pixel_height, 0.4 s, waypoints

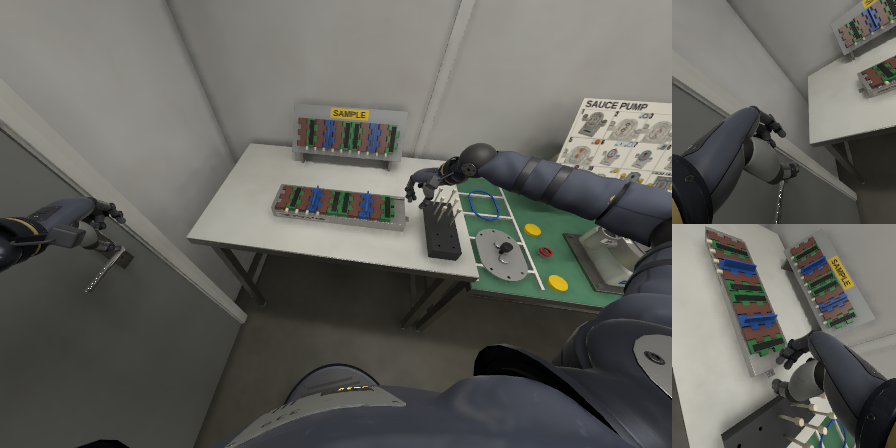R 247 502 479, 5 100 -5, -51 7 86, 23, tips 15 28 125, 24 66 125, 6 66 125, -10 40 66, -21 40 59. L -451 377 273, -5 97 26, 19 26 -95, 29, tips 15 -17 125, 15 -77 125, 6 -44 74, -10 -40 66, -22 -39 60. Base. Head -11 52. Camera 664, 0 79 62, 100 0 0

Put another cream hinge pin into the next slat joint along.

R447200162498520522501t500500500i500500500m500501500r500500500l500500500 L116231287500500500499t500500500i500500500m500500500r500500500l500500500 B500500500
